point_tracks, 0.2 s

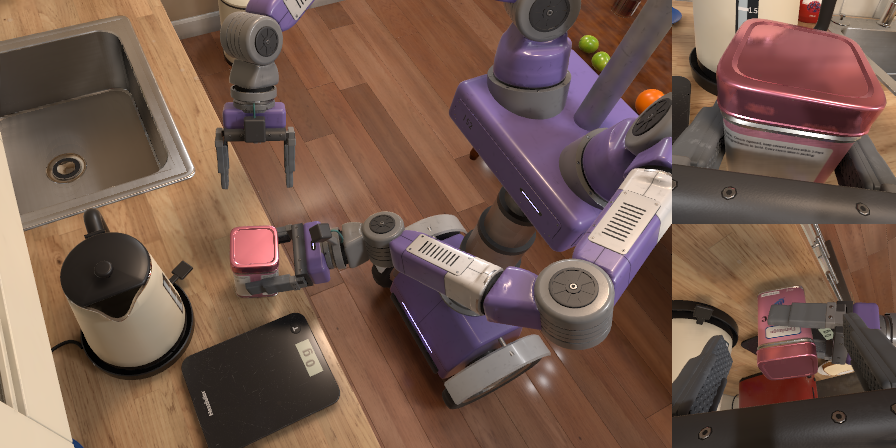R -130 -75 906, -3 88 47, 99 -3 13, 94. L -137 67 917, -98 19 10, -11 -84 53, 77. Camera 908, 8 -53 -84
0: (253.4, 106.4, 0.850)
1: (221.3, 178.6, 0.899)
2: (290.9, 176.9, 0.913)
10: (323.0, 250.1, 0.905)
11: (252.2, 238.2, 0.943)
12: (253.9, 289.4, 0.892)

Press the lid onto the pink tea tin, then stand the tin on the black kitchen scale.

0: (254.4, 83.0, 0.863)
1: (223.1, 155.5, 0.912)
2: (291.6, 153.9, 0.926)
10: (323.2, 273.4, 0.877)
11: (250.3, 262.6, 0.911)
12: (251.7, 311.5, 0.866)
